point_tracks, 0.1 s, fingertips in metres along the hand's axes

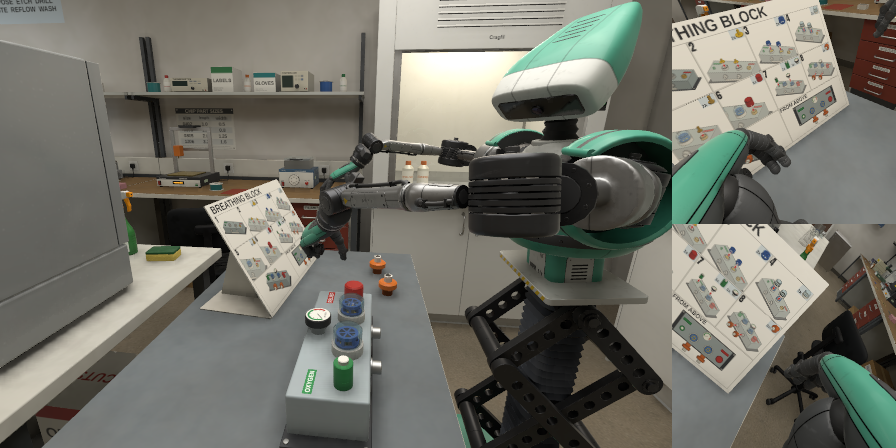R 14 -81 1165, -1 96 28, -99 -4 10, 96, tips 15 -12 123, 21 106 124, 4 106 125, -13 107 122, -28 104 102. L -15 74 836, 30 73 61, 84 10 -53, 57, tips 15 -11 124, 24 -83 125, 6 -83 126, -10 -40 66, -22 -39 60. Base. Camera 438, 1 -96 -28
0: (339.3, 164.7, 1.131)
1: (355.6, 200.1, 1.159)
2: (322.4, 199.0, 1.171)
3 thumb: (0.015, -0.012, 0.123)
4 index: (0.021, 0.106, 0.124)
5 middle: (0.004, 0.106, 0.125)
6 ring: (-0.013, 0.107, 0.122)
7 little: (-0.028, 0.104, 0.102)
10: (312.7, 216.5, 0.763)
11: (342.3, 254.8, 0.815)
12: (316.6, 250.4, 0.856)
13 thumb: (0.015, -0.011, 0.124)
14 index: (0.024, -0.083, 0.125)
15 middle: (0.006, -0.083, 0.126)
16 ring: (-0.010, -0.040, 0.066)
17 little: (-0.022, -0.039, 0.060)
base: (0.000, 0.000, 0.000)

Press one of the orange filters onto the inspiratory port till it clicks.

0: (339.4, 164.6, 1.131)
1: (355.7, 200.0, 1.158)
2: (322.4, 198.9, 1.170)
10: (312.7, 220.8, 0.791)
11: (342.4, 255.5, 0.848)
12: (318.6, 249.2, 0.892)
14 index: (0.023, -0.083, 0.125)
16 ring: (-0.010, -0.040, 0.065)
17 little: (-0.022, -0.039, 0.059)
